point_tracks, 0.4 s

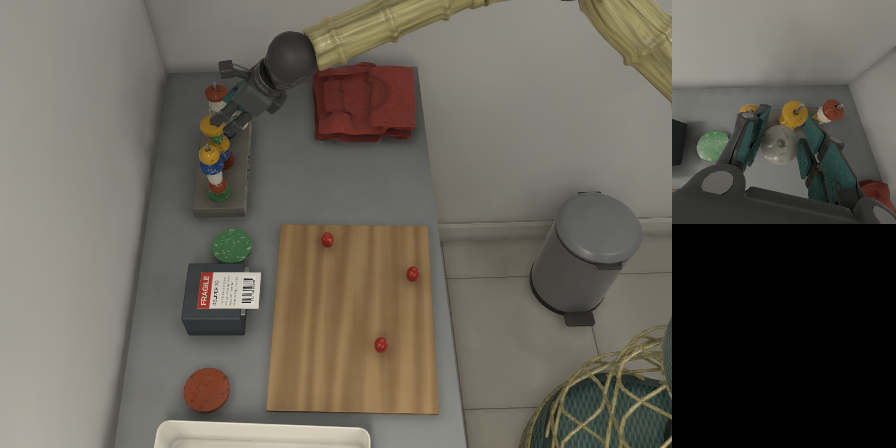R -200 -212 1327, -56 27 79, 34 -79 51, 46. Base. Camera 1234, -1 -55 -84
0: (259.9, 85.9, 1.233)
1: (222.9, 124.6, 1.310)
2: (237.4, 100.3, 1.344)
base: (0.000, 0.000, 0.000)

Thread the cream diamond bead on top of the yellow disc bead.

0: (235.4, 64.1, 1.245)
1: (199.9, 104.2, 1.320)
2: (211.6, 82.2, 1.351)
